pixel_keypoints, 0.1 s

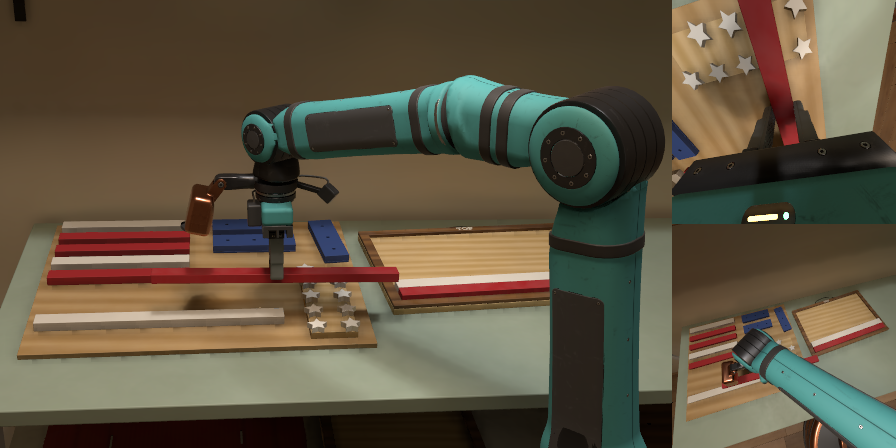R -97 70 1516, -2 93 36, 11 36 -92, 27. Camera 823, 5 -90 -43

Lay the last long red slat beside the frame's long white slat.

R477450520476546515478560520
